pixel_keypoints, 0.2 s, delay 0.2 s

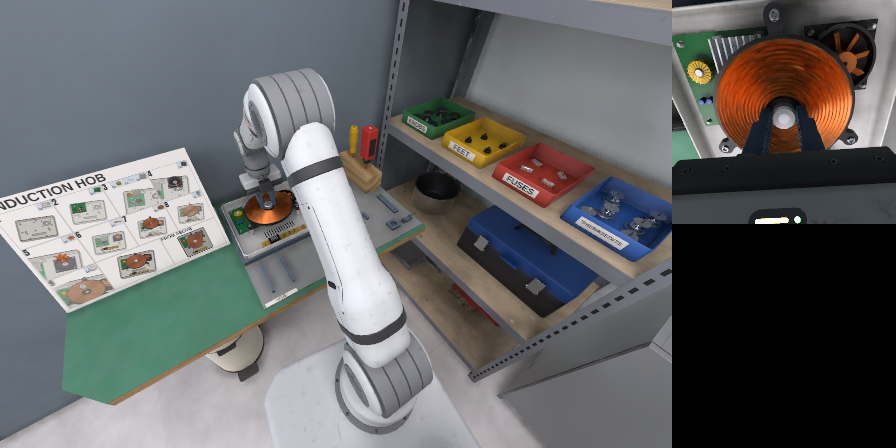R -222 -69 837, 0 67 74, 85 -40 35, 26. Base. Camera 648, 0 -66 -75

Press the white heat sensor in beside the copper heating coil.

R423422500423472497440462504 B500500500
